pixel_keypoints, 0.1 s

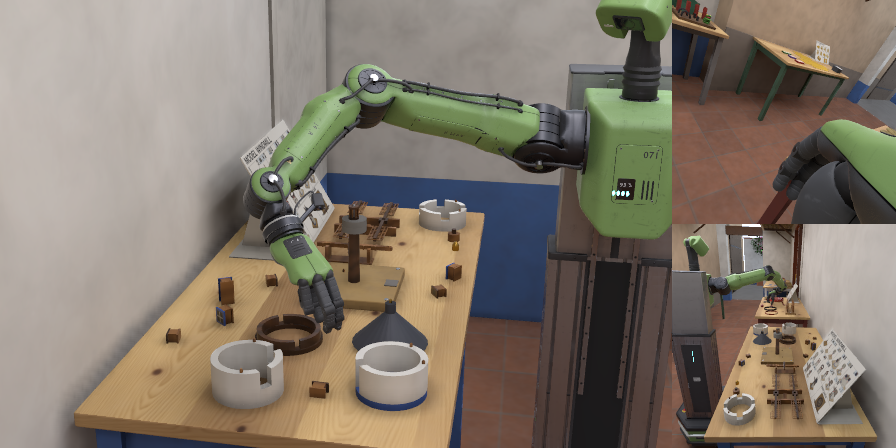R -17 148 1387, 21 95 25, 39 15 -91, 35, tips 15 22 124, 24 71 125, 7 72 125, -10 40 66. Base. Camera 1643, 0 -94 -34

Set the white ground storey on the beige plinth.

R471548534488644531501654536t500500500i500500500r500500500 B500500500
